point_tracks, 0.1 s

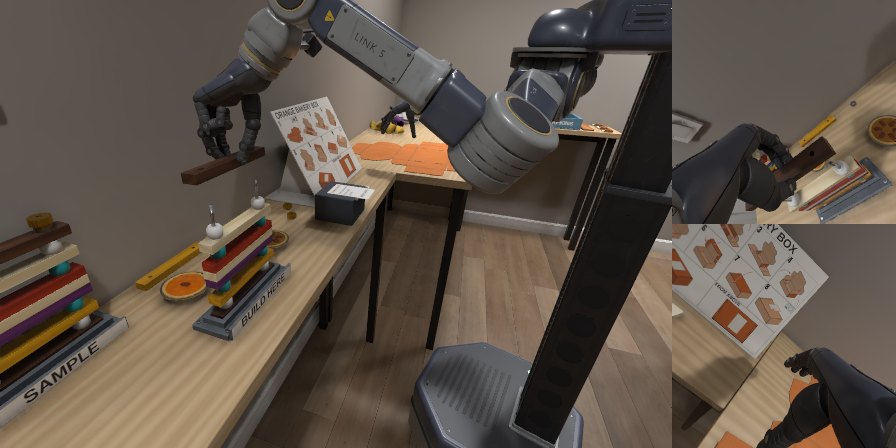R 239 -347 1311, -7 88 47, -96 -19 20, 96, tips 15 -12 123, 21 106 124, 4 106 125, -13 107 122, -28 104 102. L -160 -108 536, -7 94 33, 94 18 -30, 18, tips 14 -32 124, 23 -64 125, 6 -65 125, -10 -43 56, -21 -40 53. Base. Camera 412, 2 -90 -44
0: (402.9, 98.9, 1.254)
1: (412.9, 134.0, 1.299)
2: (382.5, 129.8, 1.323)
3: (0.015, -0.012, 0.123)
4: (0.021, 0.106, 0.124)
5: (0.004, 0.106, 0.125)
6: (-0.013, 0.107, 0.122)
7: (-0.028, 0.104, 0.102)
10: (230.1, 69.6, 0.496)
11: (242.8, 154.9, 0.530)
12: (222.2, 152.1, 0.541)
13: (0.014, -0.032, 0.124)
14: (0.023, -0.064, 0.125)
15: (0.006, -0.065, 0.125)
16: (-0.010, -0.043, 0.056)
17: (-0.021, -0.040, 0.053)
base: (0.000, 0.000, 0.000)

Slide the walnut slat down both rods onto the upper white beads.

0: (402.8, 98.9, 1.254)
1: (412.9, 134.0, 1.300)
2: (382.5, 129.9, 1.323)
10: (230.1, 69.5, 0.496)
11: (238.8, 154.2, 0.532)
12: (226.2, 152.5, 0.539)
13: (0.018, -0.064, 0.110)
14: (0.021, -0.046, 0.118)
15: (0.005, -0.047, 0.117)
16: (-0.010, -0.042, 0.057)
17: (-0.020, -0.039, 0.054)
